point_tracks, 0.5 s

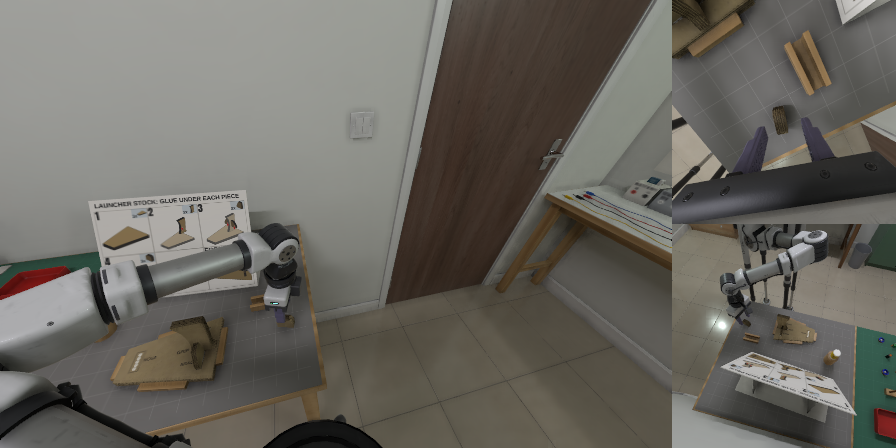R -135 216 576, -9 79 60, 5 -60 80, 47. Base. Camera 584, 0 -80 -60
0: (279.9, 276.7, 0.504)
1: (279.3, 319.3, 0.549)
2: (285.5, 295.7, 0.603)
base: (0.000, 0.000, 0.000)

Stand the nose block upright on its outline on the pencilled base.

0: (281.9, 291.7, 0.528)
1: (281.1, 331.3, 0.573)
2: (287.1, 307.6, 0.627)
